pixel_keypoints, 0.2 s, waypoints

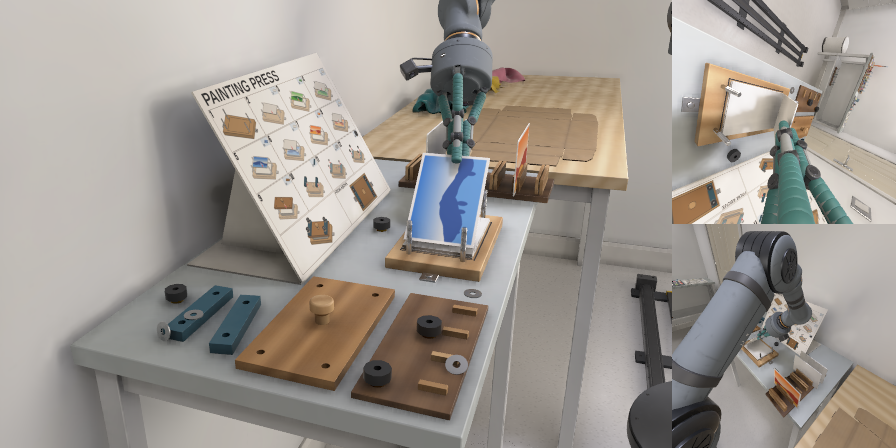R 190 -102 996, -11 92 -39, 68 -21 -70, 5. Base. Camera 416, -2 -93 -37

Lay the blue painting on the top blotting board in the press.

R622308502614406500624400503 B500500500
